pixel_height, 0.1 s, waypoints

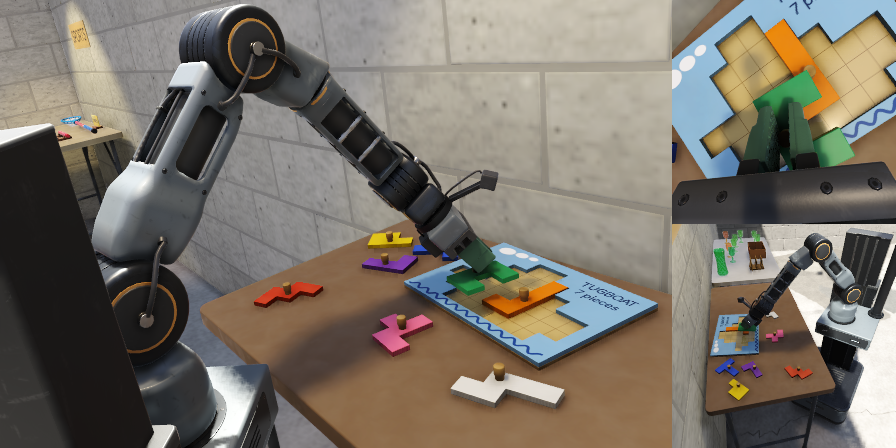R 171 415 874, 62 79 0, 0 0 -100, 13. Base. Camera 502, -6 34 94, 99 16 0

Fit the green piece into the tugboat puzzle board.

R484262068500489500487 B500500500
